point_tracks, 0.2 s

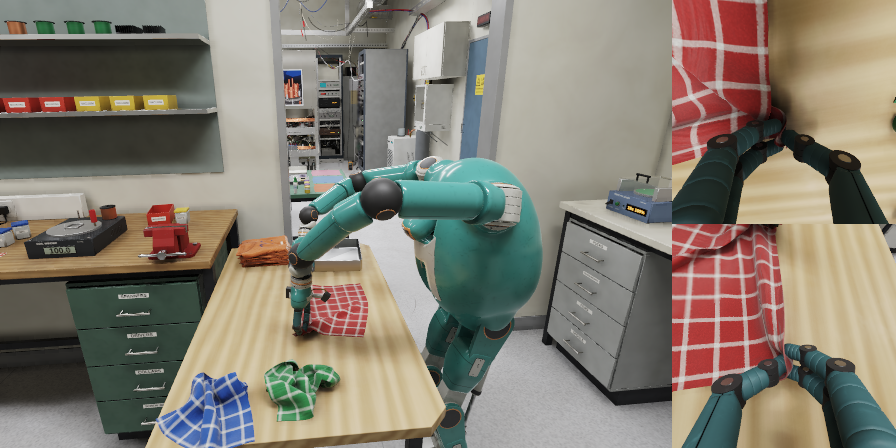R -130 194 1364, -12 96 -26, -98 -15 -11, 0, tips 0 -1 141, 12 6 145, -12 3 144. L -105 305 1105, -6 94 33, -15 32 -94, 0, tips 0 6 143, 12 -11 146, -12 -7 145. Base. Camera 668, -2 -95 -32
0: (303.3, 244.6, 1.395)
1: (301.3, 277.6, 1.365)
2: (295.8, 276.9, 1.363)
3: (0.000, -0.001, 0.141)
4: (0.012, 0.006, 0.145)
5: (-0.012, 0.003, 0.144)
10: (299.9, 292.0, 1.066)
11: (298.0, 330.6, 1.096)
12: (299.7, 326.6, 1.115)
13: (0.000, 0.006, 0.143)
14: (0.012, -0.011, 0.146)
15: (-0.012, -0.007, 0.145)
base: (0.000, 0.000, 0.000)

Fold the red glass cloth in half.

0: (303.3, 244.4, 1.396)
1: (301.2, 277.4, 1.366)
2: (295.7, 276.7, 1.364)
3: (0.000, 0.019, 0.128)
4: (0.012, -0.015, 0.134)
5: (-0.012, -0.015, 0.134)
10: (299.8, 292.5, 1.064)
11: (297.2, 332.8, 1.087)
12: (300.1, 325.7, 1.120)
13: (0.000, 0.018, 0.147)
14: (0.012, -0.014, 0.147)
15: (-0.012, -0.016, 0.147)
